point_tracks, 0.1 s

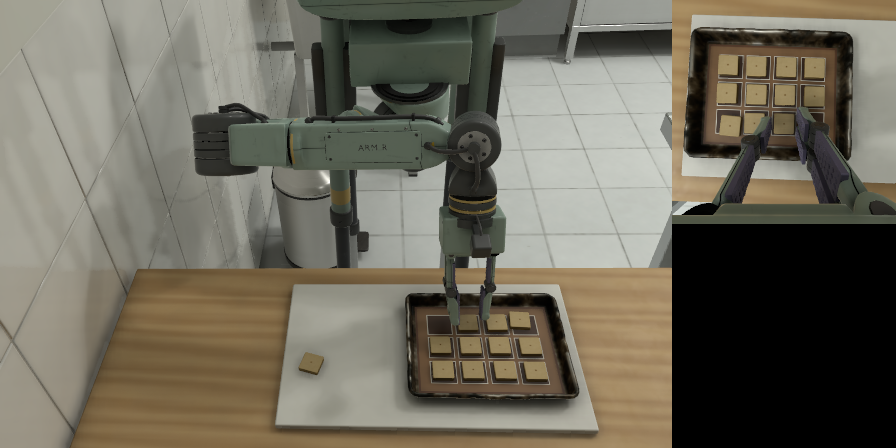R 193 120 916, 5 93 36, -100 3 6, 31. Camera 772, -6 -73 -68
0: (470.4, 228.6, 0.873)
1: (485.8, 305.1, 0.915)
2: (450.2, 305.9, 0.917)

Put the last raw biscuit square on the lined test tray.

0: (458.7, 222.4, 0.857)
1: (477.6, 301.0, 0.898)
2: (432.8, 300.3, 0.904)
